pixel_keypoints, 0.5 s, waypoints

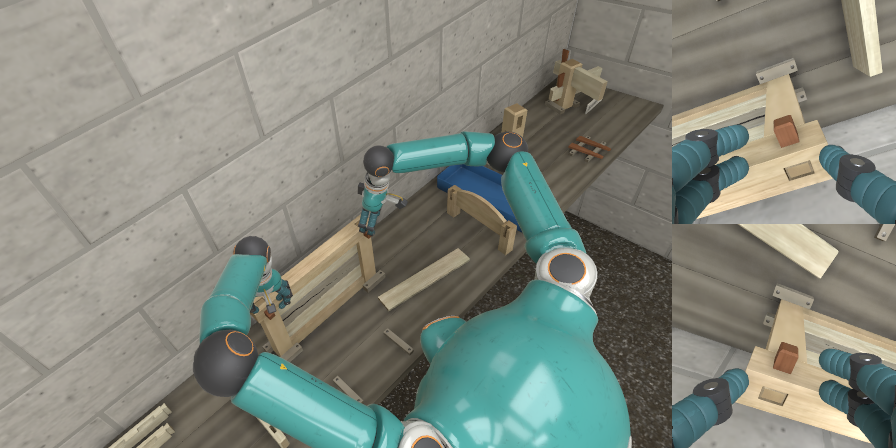R 100 -9 1274, 0 58 82, -40 75 -53, 46, tips 0 -32 146, 12 31 147, -12 31 147. L -165 195 1136, 2 58 82, -94 30 -19, 46, tips 0 32 145, 12 -31 147, -12 -31 147. Base. Camera 1219, -14 -68 -72

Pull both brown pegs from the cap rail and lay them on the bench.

R537468529538497523531517531t500512499i500490499m500490499 L426598530423636529443626526t500492500i500506500m500506500
